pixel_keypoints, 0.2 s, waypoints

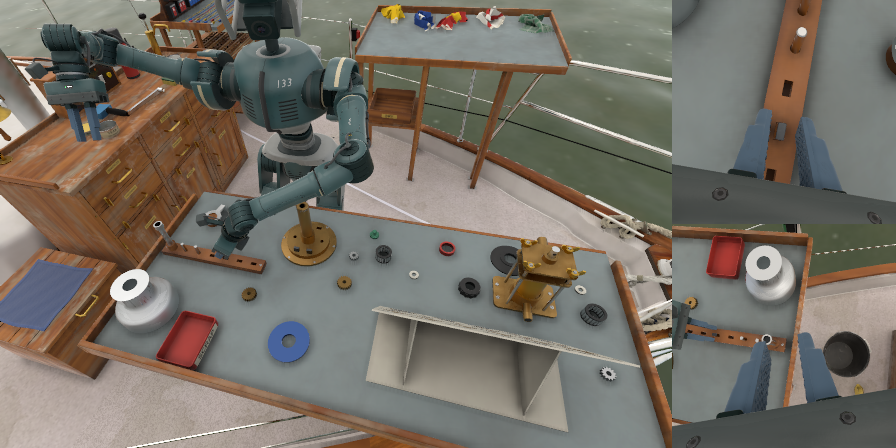R -588 -209 820, 9 96 25, -99 10 -2, 25. L -329 76 996, -49 46 74, 26 -74 63, 23. Base. Camera 1724, -5 -66 -75

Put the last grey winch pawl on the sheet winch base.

R239287500 L398516512390533511383551511 B500500500
